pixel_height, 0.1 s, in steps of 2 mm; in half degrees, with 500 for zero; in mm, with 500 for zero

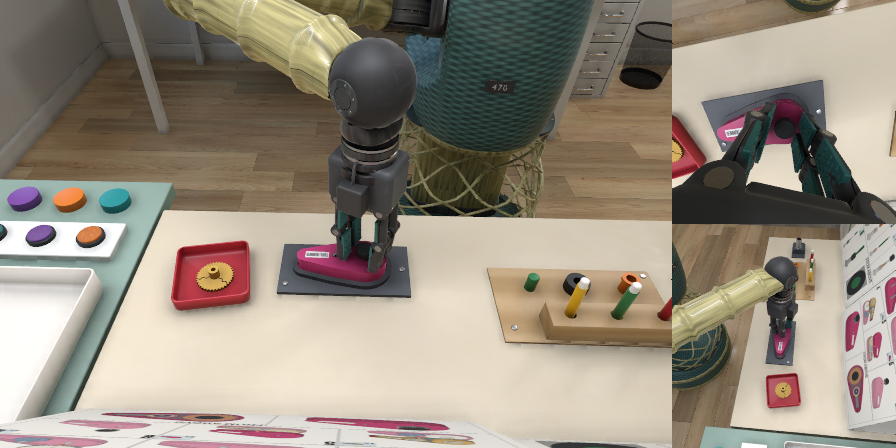R 35 456 436, 0 100 0, 87 0 -49, 33. Camera 1311, 0 69 72, 100 1 0

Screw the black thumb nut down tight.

R365243427500447500500
